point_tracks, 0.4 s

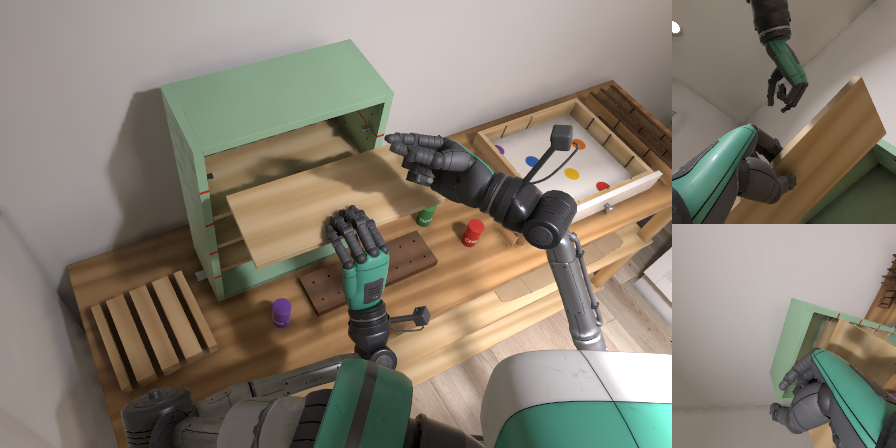R 84 -109 736, -95 -21 -22, -10 -47 87, 9, tips 16 29 125, 15 64 125, 6 43 74, -10 40 66, -22 39 59. L 21 -8 849, -43 -83 36, -28 50 82, 7, tips 16 -36 125, 22 -58 126, 4 -57 125, -13 -53 121, -28 -54 109. Base. Camera 1126, 10 -57 -81
0: (475.0, 163.7, 0.763)
1: (398.5, 147.0, 0.723)
2: (394.2, 139.6, 0.749)
3: (0.016, 0.029, 0.125)
4: (0.015, 0.064, 0.125)
5: (0.006, 0.043, 0.074)
6: (-0.010, 0.040, 0.066)
7: (-0.022, 0.039, 0.059)
10: (383.3, 284.2, 0.806)
11: (345.5, 222.2, 0.860)
12: (350.6, 213.5, 0.838)
13: (0.016, -0.036, 0.125)
14: (0.022, -0.058, 0.126)
15: (0.004, -0.057, 0.125)
16: (-0.013, -0.053, 0.121)
17: (-0.028, -0.054, 0.109)
base: (0.000, 0.000, 0.000)

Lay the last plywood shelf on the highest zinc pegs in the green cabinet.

0: (475.1, 163.8, 0.763)
1: (398.7, 147.1, 0.723)
2: (394.3, 139.6, 0.749)
3: (0.015, 0.030, 0.124)
7: (-0.021, 0.039, 0.059)
10: (372.3, 270.6, 0.813)
11: (336.3, 208.9, 0.865)
12: (339.8, 202.2, 0.848)
13: (0.014, -0.058, 0.116)
14: (0.020, -0.045, 0.121)
15: (0.005, -0.054, 0.124)
16: (-0.012, -0.048, 0.119)
17: (-0.028, -0.053, 0.109)
